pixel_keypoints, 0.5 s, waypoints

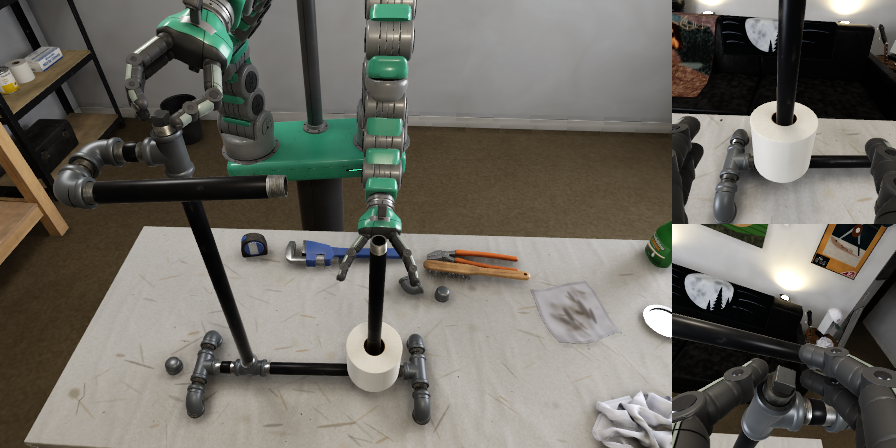R -208 -135 519, -24 89 -40, -93 -33 -17, 24, tips 0 -21 146, 12 20 147, -12 20 147. L 86 107 895, -7 91 -40, -99 -4 10, 126, tips 0 75 146, 12 -74 147, -12 -74 147. Camera 925, -4 -72 -70

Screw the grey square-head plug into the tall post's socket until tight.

R309224503346329522303323483t500500500m500500500 L543496500t500500500i500501500m500500500
